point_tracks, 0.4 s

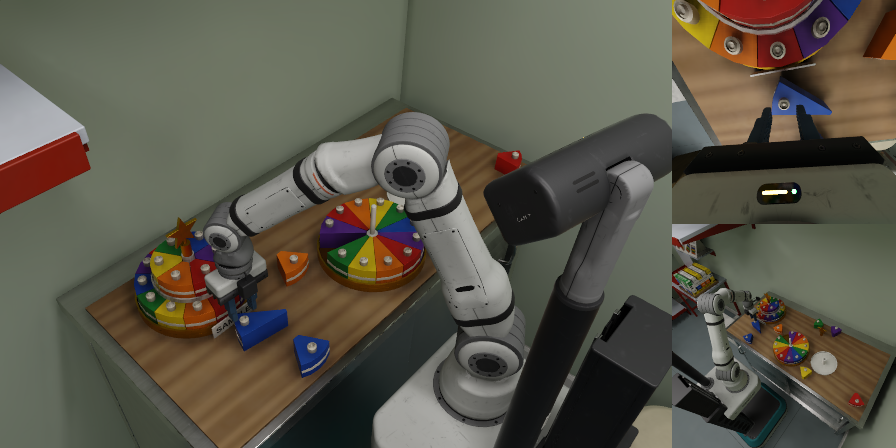R -187 170 1191, 1 73 68, 74 -46 49, 35. Base. Camera 1941, 0 -73 -68
0: (234.2, 266.8, 1.110)
1: (230.1, 315.0, 1.178)
2: (252.5, 300.6, 1.205)
base: (0.000, 0.000, 0.000)

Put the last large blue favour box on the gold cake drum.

0: (234.6, 269.2, 1.116)
1: (230.4, 317.1, 1.184)
2: (252.7, 302.7, 1.211)
